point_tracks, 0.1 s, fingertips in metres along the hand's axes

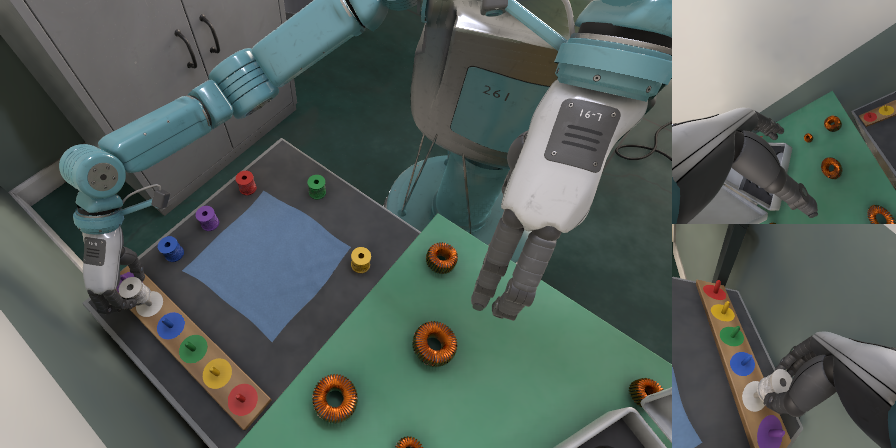R -350 114 713, 2 51 86, -18 85 -50, 30, tips 16 21 124, 22 66 126, 4 66 125. L 143 13 359, 2 51 86, 35 -81 47, 96, tips 15 12 123, 21 -106 124, 4 -106 125. Base. Camera 1358, -2 -51 -86
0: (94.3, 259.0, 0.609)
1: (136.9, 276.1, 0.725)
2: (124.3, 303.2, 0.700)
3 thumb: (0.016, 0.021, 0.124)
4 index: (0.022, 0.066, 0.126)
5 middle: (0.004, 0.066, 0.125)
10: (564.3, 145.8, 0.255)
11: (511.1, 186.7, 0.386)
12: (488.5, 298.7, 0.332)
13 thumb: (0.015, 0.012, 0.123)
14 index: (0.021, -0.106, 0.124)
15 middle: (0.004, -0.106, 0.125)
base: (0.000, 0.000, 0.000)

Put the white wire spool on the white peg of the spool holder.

0: (94.7, 260.2, 0.611)
1: (135.2, 281.1, 0.723)
2: (126.6, 299.9, 0.705)
3 thumb: (0.017, 0.035, 0.121)
4 index: (0.021, 0.056, 0.123)
5 middle: (0.005, 0.062, 0.124)
10: (564.4, 145.7, 0.255)
11: (511.2, 186.7, 0.386)
12: (488.6, 298.7, 0.332)
